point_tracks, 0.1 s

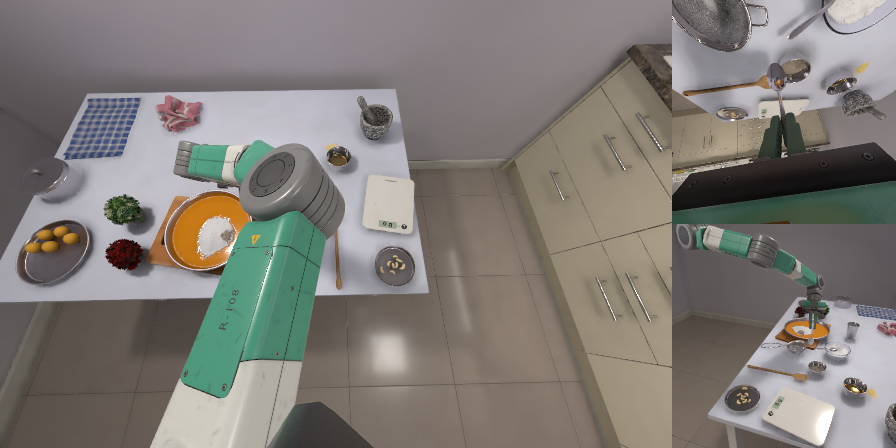R -158 -107 657, 67 12 74, -21 -91 35, 8. Camera 769, 0 -36 -93
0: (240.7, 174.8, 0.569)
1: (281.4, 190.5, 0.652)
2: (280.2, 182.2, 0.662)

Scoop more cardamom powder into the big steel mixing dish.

0: (265.7, 165.6, 0.575)
1: (301.6, 182.9, 0.662)
2: (300.3, 175.7, 0.671)
